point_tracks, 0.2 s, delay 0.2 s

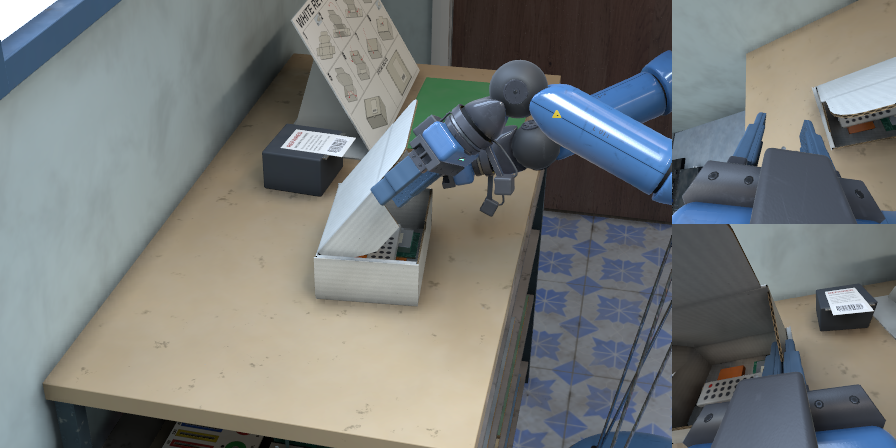R 101 -86 1807, -94 16 29, 18 -50 85, 6. L 76 -42 1534, -73 60 34, 44 3 90, 48. Base. Camera 976, -2 -86 -52
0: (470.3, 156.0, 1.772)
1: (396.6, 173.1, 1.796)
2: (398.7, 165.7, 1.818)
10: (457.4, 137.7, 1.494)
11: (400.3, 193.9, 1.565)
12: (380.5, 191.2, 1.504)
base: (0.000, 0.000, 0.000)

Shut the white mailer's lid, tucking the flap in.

0: (469.7, 156.3, 1.772)
1: (396.3, 172.8, 1.799)
2: (398.0, 167.0, 1.817)
10: (412.5, 89.7, 1.465)
11: (383.9, 166.7, 1.539)
12: (336.6, 144.7, 1.502)
